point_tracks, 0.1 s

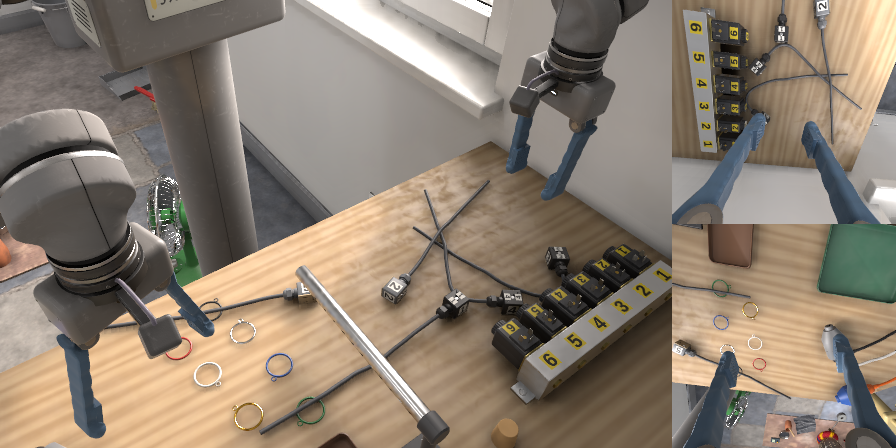R -190 147 549, 0 71 70, -60 56 -57, 124. L 275 -69 749, 0 70 71, -53 -61 59, 50. Camera 665, 0 -71 -70
0: (113.8, 294.0, 0.465)
1: (200.8, 320.8, 0.590)
2: (86.3, 422.3, 0.508)
10: (559.9, 98.2, 0.663)
11: (515.8, 159.7, 0.770)
12: (553.7, 187.6, 0.728)

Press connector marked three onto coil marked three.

10: (564.8, 110.7, 0.674)
11: (514.0, 175.8, 0.771)
12: (564.7, 189.8, 0.750)
